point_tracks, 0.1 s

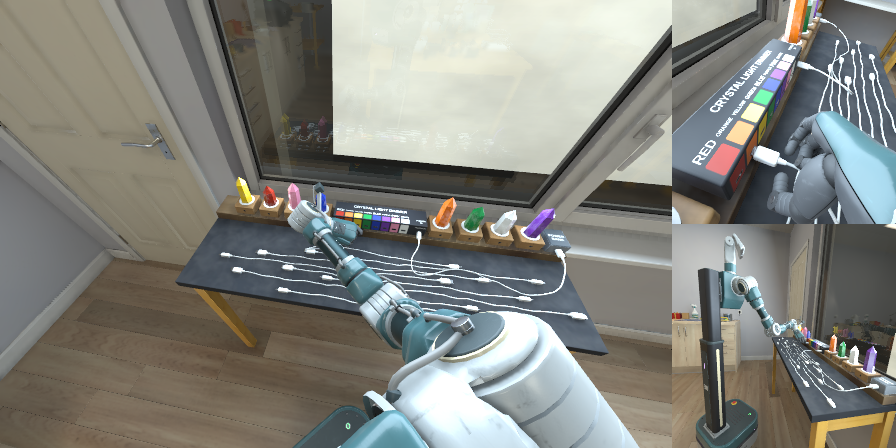R 34 34 838, 7 27 96, 99 13 -11, 12, tips 17 28 106, 17 66 108, 6 43 73, -10 40 65, -21 39 56. Base. Head -35 48. Camera 694, 0 -67 -75
0: (343.5, 223.4, 0.723)
1: (340.3, 232.2, 0.840)
2: (349.4, 233.4, 0.836)
3: (0.017, 0.028, 0.106)
4: (0.017, 0.066, 0.108)
5: (0.006, 0.043, 0.073)
6: (-0.010, 0.040, 0.065)
7: (-0.021, 0.039, 0.056)
base: (0.000, 0.000, 0.000)
head: (-0.608, 0.838)

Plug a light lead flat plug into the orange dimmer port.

0: (343.8, 223.2, 0.723)
1: (340.5, 232.0, 0.840)
2: (349.6, 233.3, 0.836)
6: (-0.010, 0.040, 0.066)
7: (-0.021, 0.039, 0.058)
